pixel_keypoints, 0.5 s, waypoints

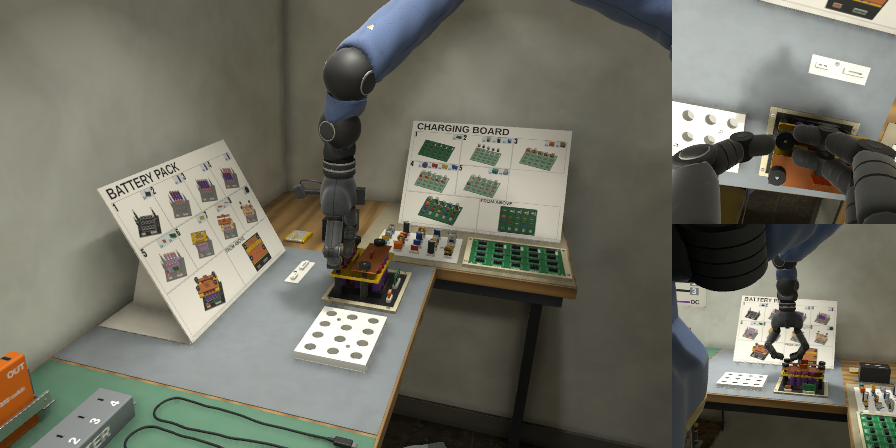R 4 71 1040, -1 92 39, 17 -39 91, 19, tips 0 -21 158, 15 20 160, -15 21 160. Base. Camera 1320, 1 -94 -35

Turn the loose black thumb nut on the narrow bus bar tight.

R503468502506561500498547503t500500500i500500500m500500501 B500500500
